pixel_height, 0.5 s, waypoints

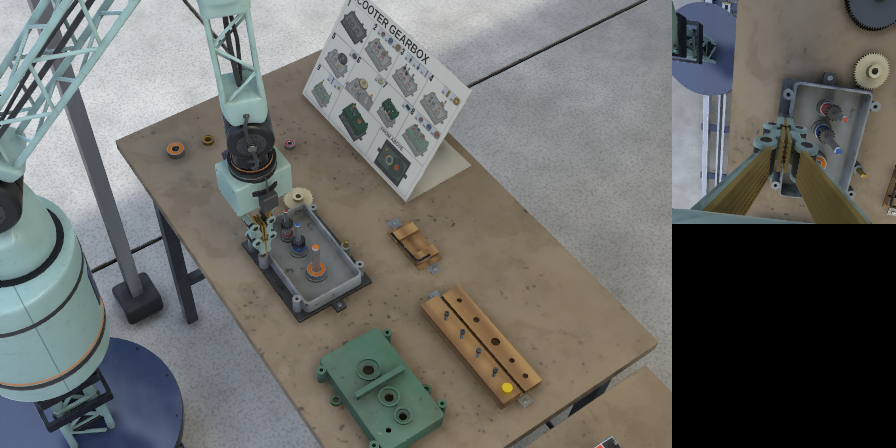R -150 1453 1056, 0 100 0, 84 0 55, 0. Camera 1547, 0 80 60, 100 0 0

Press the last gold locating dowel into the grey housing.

R261247070500500500500
